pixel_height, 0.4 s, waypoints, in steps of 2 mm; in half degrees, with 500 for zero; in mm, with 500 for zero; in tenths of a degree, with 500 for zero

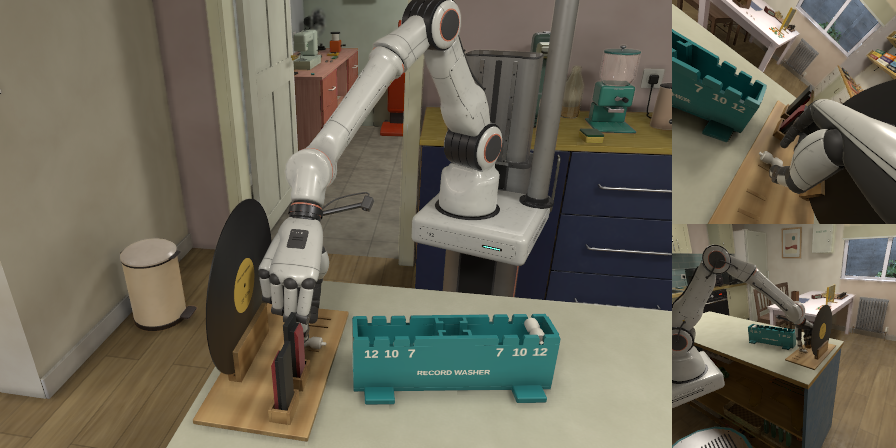R -64 587 814, -1 100 -5, -21 -5 -98, 22, tips 21 36 177, 21 97 178, 9 62 106, -14 57 94, -30 55 85. Base. Camera 1491, -1 43 90, 100 2 0

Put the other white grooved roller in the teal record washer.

R307333440500500500491t500509500i500494500m499500499r500501499l500500500 B500500500
